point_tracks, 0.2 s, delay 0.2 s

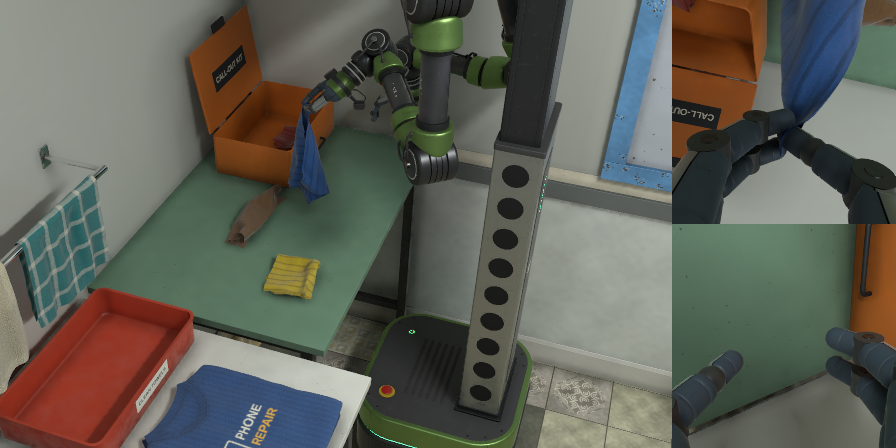R 149 -292 2485, -45 60 66, -83 -56 -5, 60, tips 0 -39 145, 12 38 147, -12 38 147. L -70 -296 2160, -69 35 64, -30 66 -69, 0, tips 0 5 142, 12 -1 145, -12 -5 143. Base. Camera 1401, 1 -80 -60
0: (407.4, 92.6, 2.406)
1: (398.0, 129.7, 2.487)
2: (375.1, 114.0, 2.483)
3: (0.000, -0.039, 0.145)
4: (0.012, 0.038, 0.147)
5: (-0.012, 0.038, 0.147)
10: (340.3, 83.3, 2.084)
11: (306.0, 107.2, 2.153)
12: (308.6, 102.7, 2.167)
13: (0.000, 0.005, 0.142)
14: (0.012, -0.001, 0.145)
15: (-0.012, -0.005, 0.143)
base: (0.000, 0.000, 0.000)

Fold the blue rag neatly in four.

0: (407.4, 92.6, 2.406)
1: (397.9, 129.6, 2.487)
2: (375.2, 114.0, 2.484)
10: (339.6, 84.5, 2.080)
11: (309.3, 105.8, 2.165)
12: (311.6, 99.9, 2.175)
13: (0.000, -0.008, 0.135)
14: (0.012, 0.013, 0.138)
15: (-0.012, 0.003, 0.140)
